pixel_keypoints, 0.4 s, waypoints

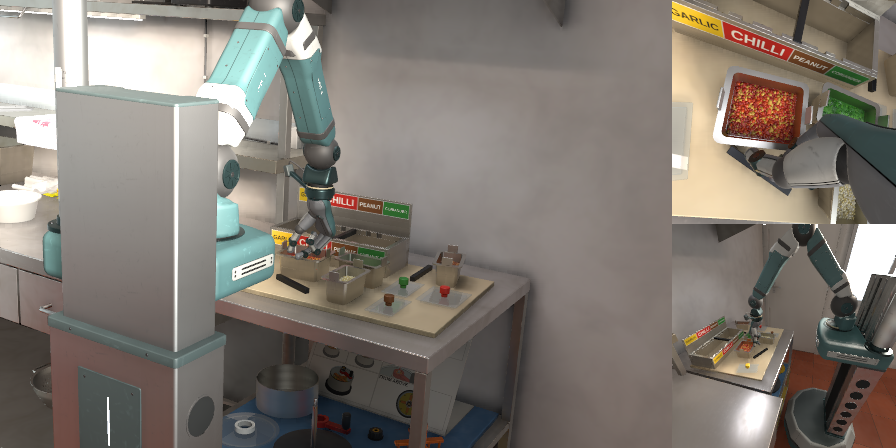R -79 70 1760, -55 83 -12, 64 51 58, 0, tips 55 45 116, 21 47 121, 5 40 64. Base. Camera 1395, 5 -97 -25

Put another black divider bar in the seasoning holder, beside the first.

R491491479452547502459555497t499500500i500500500m500500500 B500500500
